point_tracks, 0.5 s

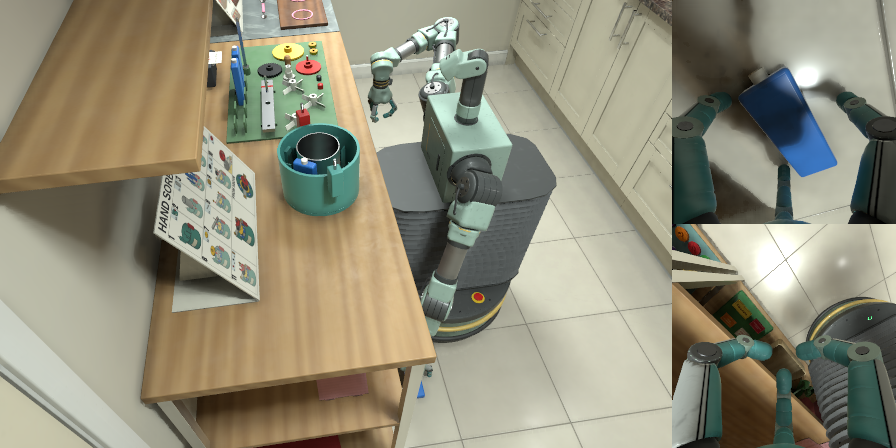R 173 -428 1935, 3 66 75, 53 62 -57, 30, tips 0 -23 133, 20 11 132, -20 11 133. L 284 582 1829, 3 66 75, 99 -11 6, 128, tips 0 72 146, 62 -36 146, -62 -36 146. Base. Camera 1780, -3 -66 -75
0: (379.3, 90.9, 1.845)
1: (374.4, 113.7, 1.949)
2: (381.7, 119.9, 1.920)
3: (0.000, -0.023, 0.133)
4: (0.020, 0.011, 0.132)
5: (-0.020, 0.011, 0.133)
10: (412.5, 361.8, 1.739)
11: (428.6, 373.3, 1.834)
12: (390.5, 378.4, 1.825)
13: (0.000, 0.072, 0.146)
14: (0.062, -0.036, 0.146)
15: (-0.062, -0.036, 0.146)
base: (0.000, 0.000, 0.000)

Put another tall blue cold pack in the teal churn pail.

0: (379.4, 90.9, 1.845)
1: (374.5, 113.7, 1.950)
2: (381.7, 119.8, 1.921)
4: (0.020, 0.011, 0.133)
10: (412.7, 362.2, 1.742)
11: (428.7, 373.8, 1.836)
12: (390.6, 378.8, 1.827)
15: (-0.063, -0.036, 0.146)
